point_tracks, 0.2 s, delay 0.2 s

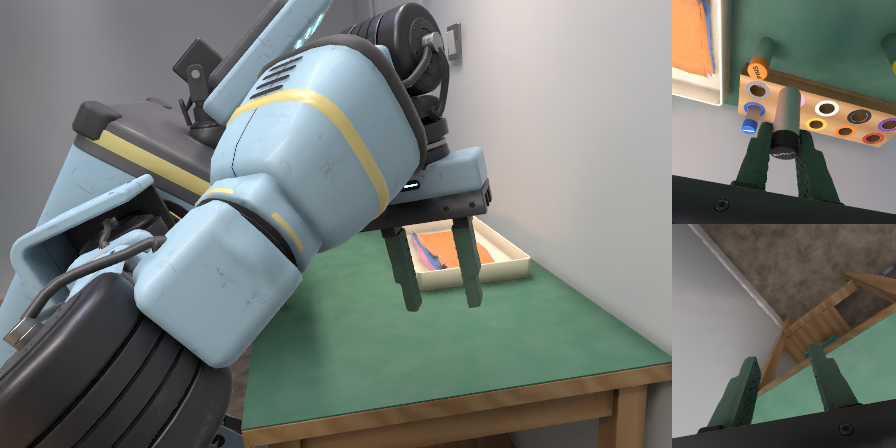R 96 62 442, 25 94 21, -89 14 43, 45. L 194 -138 1235, 56 78 29, -14 -26 96, 22. Base. Camera 1178, -11 -96 -27
0: (411.5, 163.1, 0.416)
1: (477.5, 289.1, 0.428)
2: (406.7, 295.0, 0.456)
10: (386.8, 128.5, 1.201)
11: (409.8, 166.9, 1.255)
12: (414.6, 169.4, 1.215)
base: (0.000, 0.000, 0.000)

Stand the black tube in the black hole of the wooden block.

0: (411.7, 163.2, 0.416)
1: (477.8, 289.3, 0.428)
2: (406.9, 295.2, 0.456)
10: (398.0, 124.8, 1.269)
11: (415.6, 160.9, 1.335)
12: (423.2, 162.4, 1.301)
